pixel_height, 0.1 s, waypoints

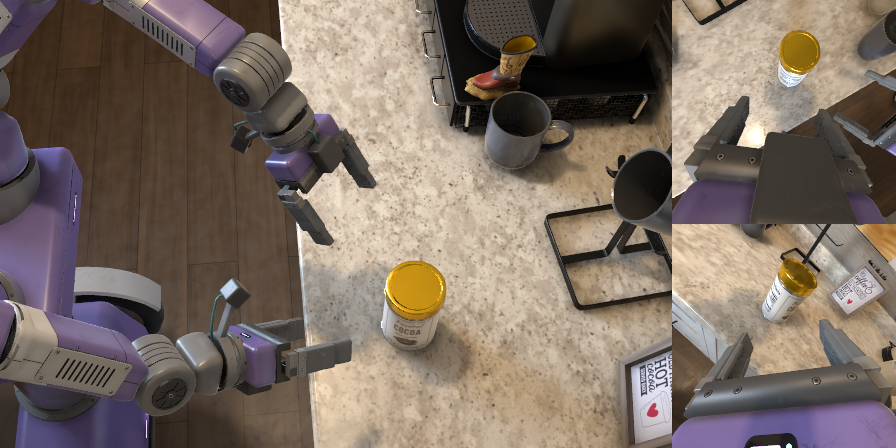R -22 981 415, 80 46 38, 60 -59 -54, 94. L 11 908 571, 48 82 -31, -54 0 -84, 94. Camera 1099, 0 86 51, 100 0 0

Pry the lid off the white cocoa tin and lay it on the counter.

R325340105521506499500 L348216183497506496500
